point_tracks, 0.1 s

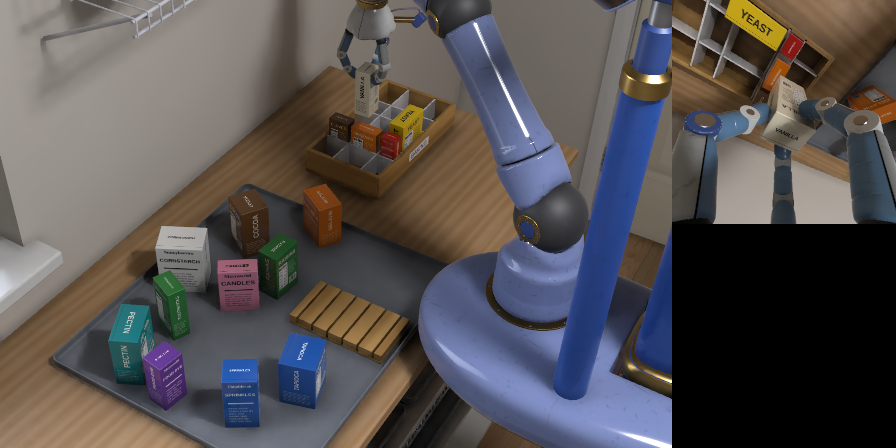R 63 -292 1939, -2 76 65, -51 55 -66, 32, tips 0 -22 145, 22 11 146, -22 11 146. Base. Camera 1273, 1 -76 -65
0: (370.2, 15.3, 1.861)
1: (374.3, 65.1, 1.956)
2: (361.1, 77.3, 1.921)
3: (0.000, -0.022, 0.145)
4: (0.022, 0.011, 0.146)
5: (-0.022, 0.011, 0.146)
base: (0.000, 0.000, 0.000)

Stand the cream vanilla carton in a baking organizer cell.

0: (392.0, 6.6, 1.883)
1: (393.5, 57.8, 1.973)
2: (384.2, 66.3, 1.949)
3: (0.000, -0.018, 0.143)
4: (0.012, 0.007, 0.141)
5: (-0.011, 0.007, 0.141)
